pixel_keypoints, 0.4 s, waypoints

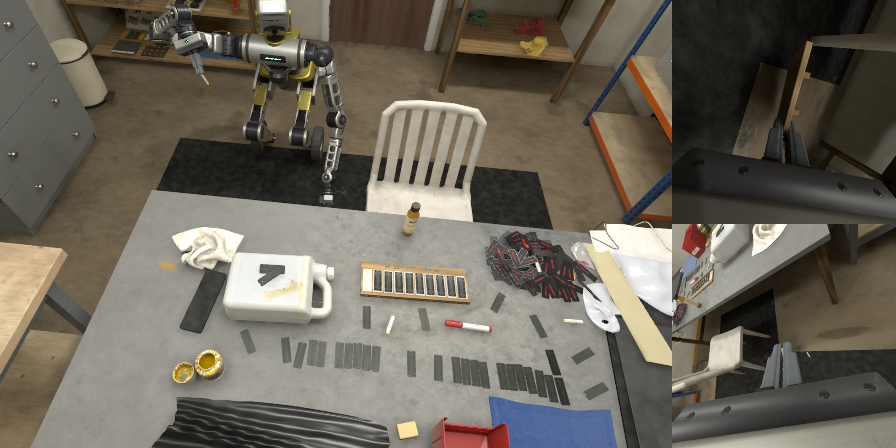R -515 -577 1546, 27 95 19, -94 21 28, 1. L -44 -27 2087, -4 100 7, 3 7 -100, 5. Base. Camera 1848, 4 -59 -81

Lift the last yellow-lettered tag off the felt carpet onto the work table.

R353222500365271501363272499 L491456500491491503490491496 B588500503
